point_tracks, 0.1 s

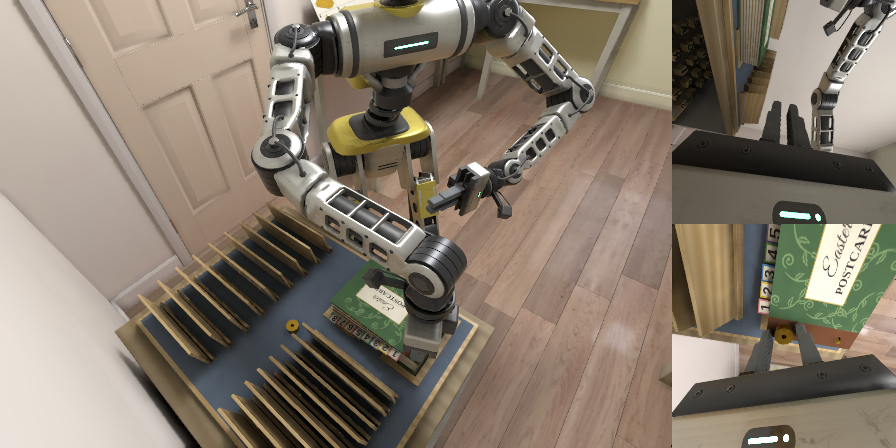R 138 198 583, 8 70 71, 28 -70 66, 33. L 210 -40 748, -87 38 -31, -2 -67 -75, 10. Base. Camera 642, -7 -70 -71
0: (425.9, 303.5, 0.498)
1: (415.9, 357.0, 0.566)
2: (420.0, 327.6, 0.601)
10: (474.8, 184.9, 0.785)
11: (434.1, 199.1, 0.737)
12: (431.5, 209.0, 0.760)
base: (0.000, 0.000, 0.000)

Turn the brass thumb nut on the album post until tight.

0: (425.9, 302.9, 0.498)
1: (422.8, 357.3, 0.564)
2: (413.4, 327.5, 0.602)
10: (474.8, 184.8, 0.786)
11: (434.1, 199.0, 0.737)
12: (431.5, 208.9, 0.760)
